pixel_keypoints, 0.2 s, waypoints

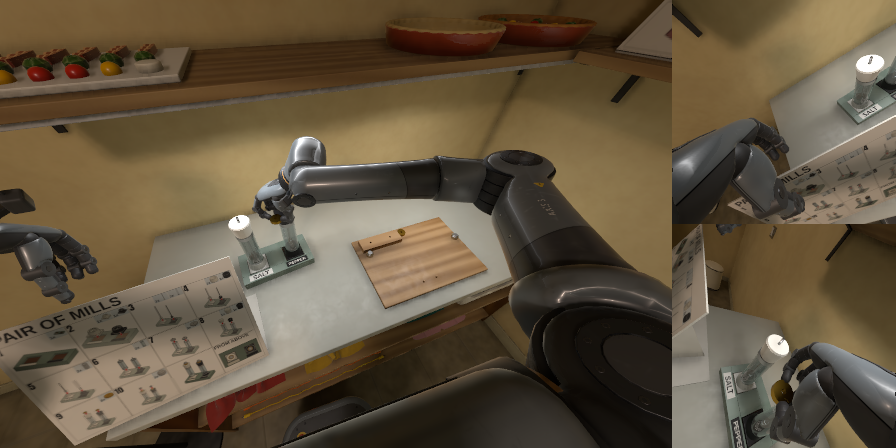R -159 -13 605, 0 69 73, -92 -29 27, 14, tips 17 25 107, 26 66 109, 6 44 65, -13 42 58. L -448 97 383, 17 86 48, 50 34 -80, 59, tips 17 -9 124, 27 -85 125, 6 -85 125, -16 -85 121. Base. Head -16 47. Camera 683, 0 -68 -73

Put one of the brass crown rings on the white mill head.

R410421494427479498419476494t500501499i500496499m500500500r500499501 L179492500227605494248564505t500500500i500500500m500500500r500500500 B500500500
